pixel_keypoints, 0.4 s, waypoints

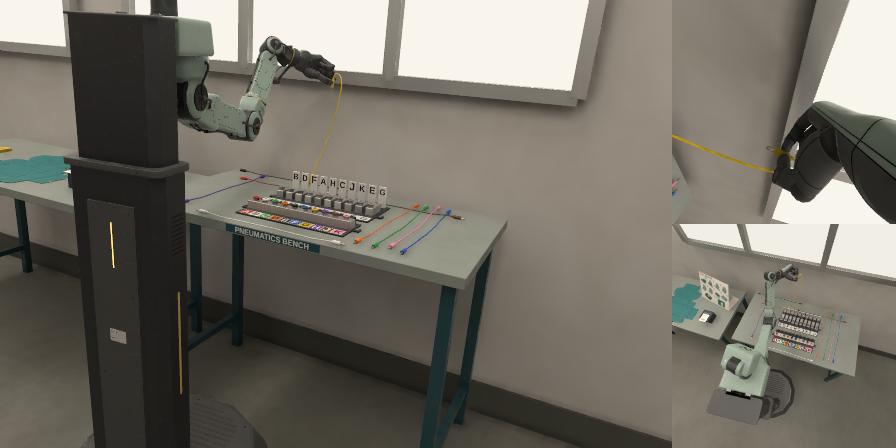R -5 -526 1998, 84 53 -8, 31 -36 88, 0, tips 23 43 128, 25 67 131, 8 54 76, -14 52 67. Base. Camera 1400, 7 -95 -31

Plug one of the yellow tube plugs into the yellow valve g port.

R485244474514257467516256467t503518491i504483489m500500500r500500500
